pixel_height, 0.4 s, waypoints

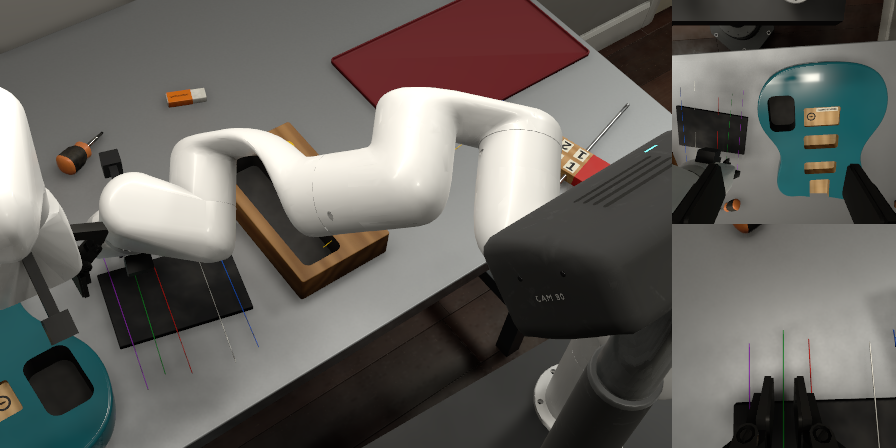R -201 1110 783, -16 88 44, 94 0 35, 16. L -243 876 541, 0 100 0, -84 0 -54, 89. Camera 1164, 6 80 60, 100 -7 0

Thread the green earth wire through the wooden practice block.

R128250033500500500500 L033300288
